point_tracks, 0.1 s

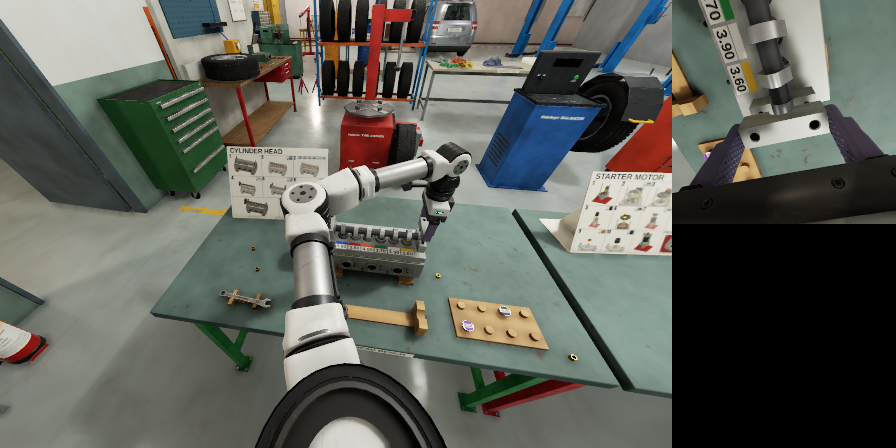R 273 9 685, 0 72 70, 15 -69 71, 80. Base. Camera 1475, 0 -72 -69
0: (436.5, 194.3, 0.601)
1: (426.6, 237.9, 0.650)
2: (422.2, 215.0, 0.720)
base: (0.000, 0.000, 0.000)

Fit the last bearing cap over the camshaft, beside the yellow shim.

0: (435.0, 198.2, 0.610)
1: (425.1, 239.7, 0.662)
2: (421.3, 219.0, 0.726)
